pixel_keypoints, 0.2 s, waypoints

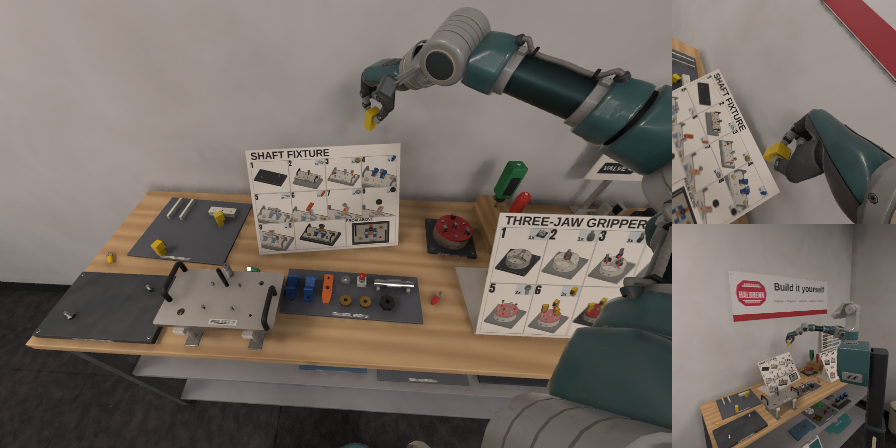R 80 -236 580, -3 38 93, -61 -74 28, 6, tips 16 32 124, 16 61 125, 7 45 63, -10 43 55, -22 42 51. Base. Head -20 47. Camera 663, 0 -68 -73

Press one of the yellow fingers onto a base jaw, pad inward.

R570295531558369526555359525t502518493i503482493m500500500r499500500l501500501
